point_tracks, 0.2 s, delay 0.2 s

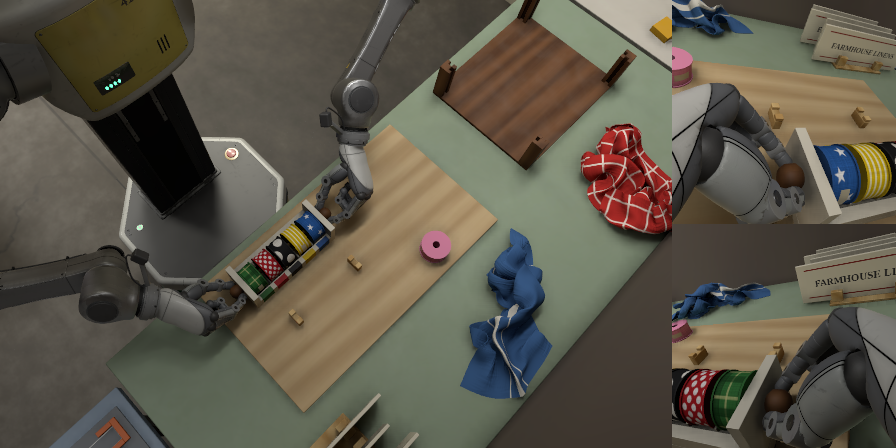R -194 132 1055, 59 -25 77, 69 65 -32, 9, tips 16 32 134, 17 67 135, 7 47 75, -11 44 67. L -19 -25 1115, -61 66 44, -68 -72 14, 9, tips 16 -32 134, 17 -68 135, 7 -47 75, -11 -44 66. Base. Camera 1093, 0 -35 -94
0: (183.6, 315.3, 0.963)
1: (228.9, 286.7, 1.060)
2: (238.5, 297.2, 1.050)
3: (0.016, 0.032, 0.134)
4: (0.017, 0.067, 0.135)
5: (0.007, 0.047, 0.075)
6: (-0.011, 0.044, 0.067)
10: (363.2, 169.3, 1.062)
11: (320.9, 205.8, 1.117)
12: (330.7, 216.1, 1.113)
13: (0.016, -0.032, 0.134)
14: (0.017, -0.068, 0.135)
15: (0.007, -0.047, 0.075)
16: (-0.011, -0.044, 0.066)
base: (0.000, 0.000, 0.000)

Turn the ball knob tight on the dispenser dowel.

0: (193.1, 326.7, 0.957)
1: (230.4, 289.0, 1.054)
2: (237.4, 296.7, 1.054)
3: (0.017, 0.053, 0.127)
4: (0.020, 0.046, 0.127)
5: (0.007, 0.047, 0.071)
6: (-0.011, 0.045, 0.063)
10: (353.5, 160.5, 1.070)
11: (322.0, 207.7, 1.119)
12: (328.6, 213.4, 1.110)
13: (0.017, -0.053, 0.127)
14: (0.020, -0.046, 0.127)
15: (0.007, -0.047, 0.070)
16: (-0.011, -0.045, 0.061)
